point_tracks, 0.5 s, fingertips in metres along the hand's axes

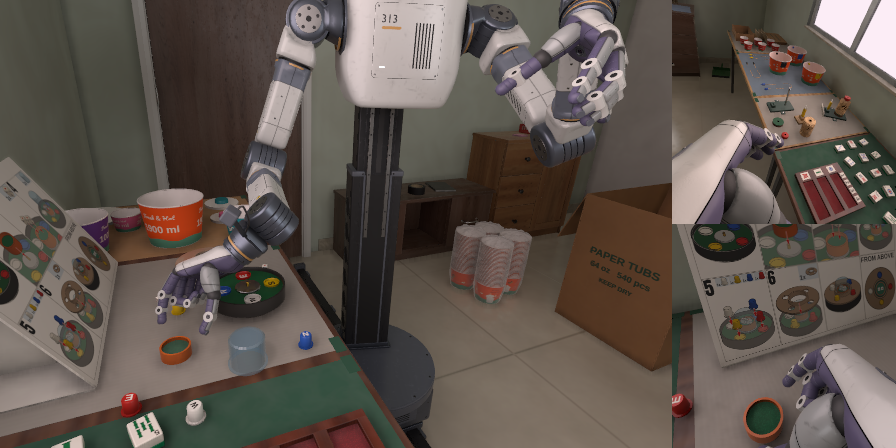R -252 160 641, -20 95 -22, -95 -14 27, 44, tips 15 5 124, 15 86 125, 6 44 74, -10 40 66, -21 39 59. L 241 -157 463, -73 68 5, -32 -40 86, 96, tips 15 12 123, 21 -106 124, 4 -106 125, -13 -107 122, -28 -104 102. Base. Camera 1200, 3 -93 -36
0: (202.0, 249.3, 0.667)
1: (198.9, 323.9, 0.632)
2: (165.7, 316.0, 0.649)
3 thumb: (0.015, 0.005, 0.124)
4 index: (0.015, 0.086, 0.125)
5 middle: (0.006, 0.044, 0.074)
6 ring: (-0.010, 0.040, 0.066)
7 little: (-0.021, 0.039, 0.059)
10: (615.3, 19.8, 0.457)
11: (504.2, 86.3, 0.513)
12: (579.5, 97.5, 0.413)
13 thumb: (0.015, 0.012, 0.123)
14 index: (0.021, -0.106, 0.124)
15 middle: (0.004, -0.106, 0.125)
16 ring: (-0.013, -0.107, 0.122)
17 little: (-0.028, -0.104, 0.102)
base: (0.000, 0.000, 0.000)

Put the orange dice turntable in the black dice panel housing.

0: (195.6, 268.4, 0.663)
1: (190.3, 344.3, 0.628)
2: (160.6, 336.7, 0.644)
3 thumb: (0.015, 0.011, 0.124)
4 index: (0.015, 0.081, 0.125)
5 middle: (0.007, 0.044, 0.074)
10: (615.3, 19.8, 0.457)
11: (504.3, 86.3, 0.513)
12: (579.5, 97.6, 0.413)
